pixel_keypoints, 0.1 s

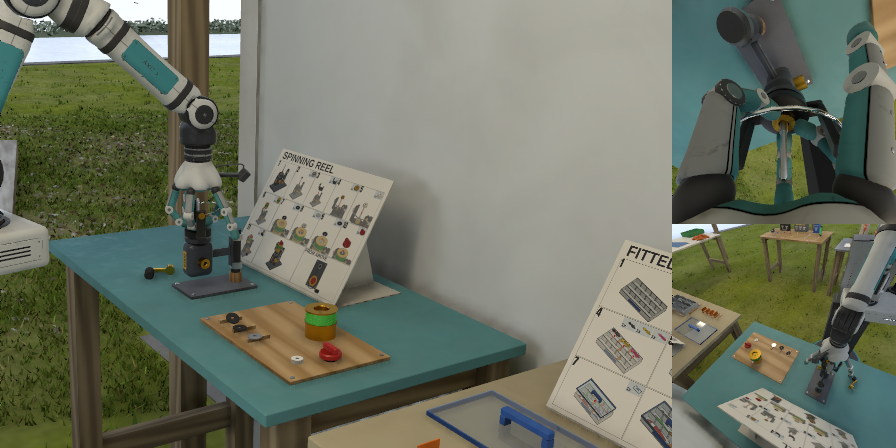R -300 8 1916, -4 96 26, -72 15 -68, 22, tips 0 -19 133, 92 -30 144, 12 15 133, -11 16 132, -89 -30 145. Camera 655, 4 -96 -26

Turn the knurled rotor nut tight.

R362424500371501502354507498t500500500i500500500m500500500r500500499l500500500
